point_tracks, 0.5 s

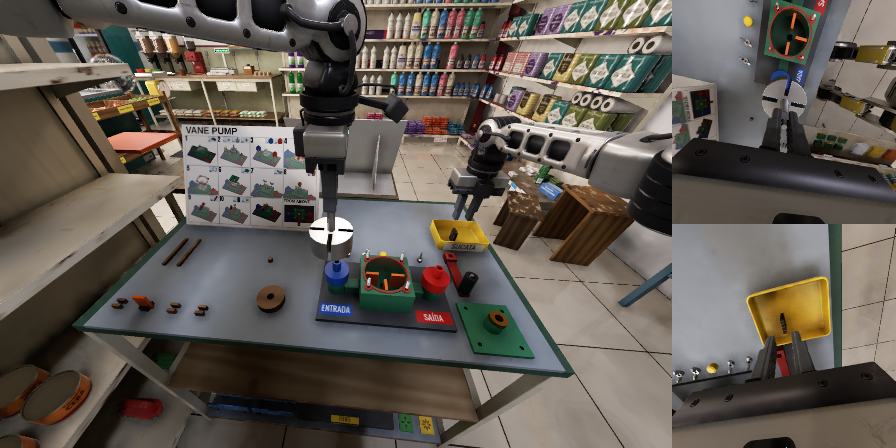R 334 -24 590, 0 79 62, 100 6 -7, 22. L -9 -36 357, -1 78 62, -8 62 -78, 10. Base. Head -3 38. Camera 452, 0 -79 -62
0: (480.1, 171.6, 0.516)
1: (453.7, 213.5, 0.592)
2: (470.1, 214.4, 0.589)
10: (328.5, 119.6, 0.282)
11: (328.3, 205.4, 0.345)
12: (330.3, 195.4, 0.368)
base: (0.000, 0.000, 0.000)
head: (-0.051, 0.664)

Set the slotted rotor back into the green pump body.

0: (480.2, 171.8, 0.516)
1: (453.7, 213.6, 0.591)
2: (470.2, 214.5, 0.588)
10: (404.5, 124.8, 0.289)
11: (390.8, 206.3, 0.356)
12: (389.5, 199.4, 0.372)
head: (-0.053, 0.662)
